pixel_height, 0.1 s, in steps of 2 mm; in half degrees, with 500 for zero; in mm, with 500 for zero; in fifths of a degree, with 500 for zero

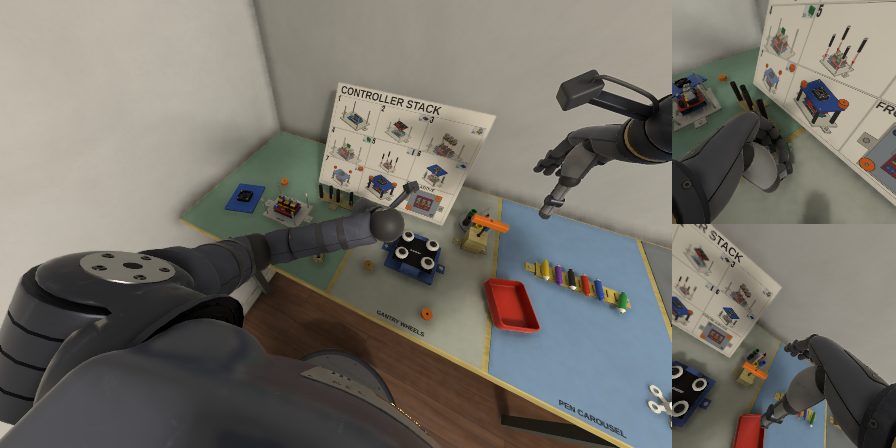R 356 268 277, 0 100 0, 45 0 89, 96, tips 15 -12 123, 21 106 124, 4 106 125, -13 107 122, -28 104 102. L 116 537 430, 37 87 34, 68 0 -73, 0, tips 18 -41 107, 19 -52 108, 6 -43 74, -10 -40 66, -21 -39 60. Head 27 53. Camera 1361, 0 80 60, 100 0 0

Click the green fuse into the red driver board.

R544187546 L373215412t500500499i500503499m500500497r500500497l500500498
